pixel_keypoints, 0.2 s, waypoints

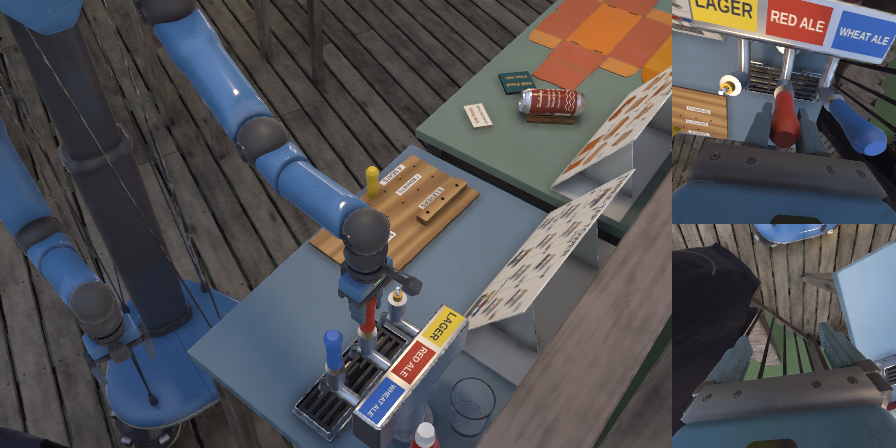R -427 285 1347, 4 65 76, 84 -43 33, 94. L 55 156 1215, 3 65 76, -65 59 -47, 34. Base. Camera 1341, -4 -65 -76

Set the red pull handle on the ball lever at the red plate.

R274660501 L529568502519642499539610503 B500500500
